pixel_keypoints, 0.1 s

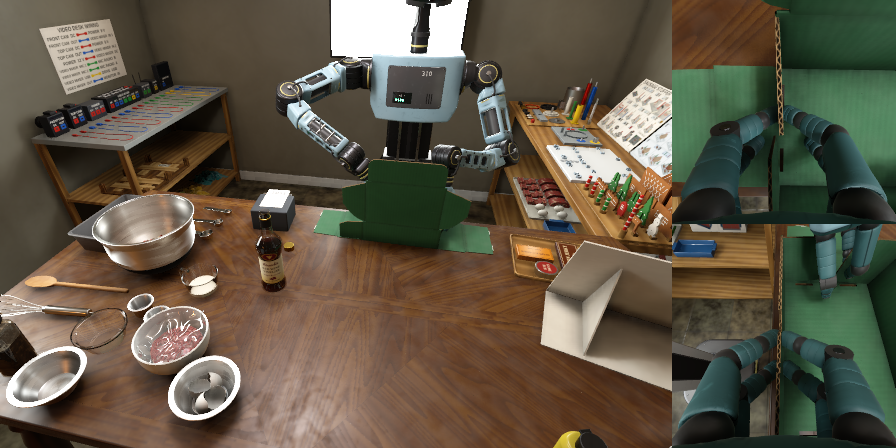R 201 -69 1227, 68 67 28, -20 54 -82, 0, tips 19 -9 131, 19 3 128, -19 4 130, -19 -9 131. L 318 10 1149, -6 96 26, -98 -11 18, 0, tips 19 3 130, 19 -9 130, -19 -30 132, -19 30 132. Base. Camera 1581, -1 -83 -56

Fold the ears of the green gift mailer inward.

R535436502557471503557475503t500528483i500470477m500465472r500538472 L600451505592506506598507506t500477486i500537472m500500500r500500500 B500500500
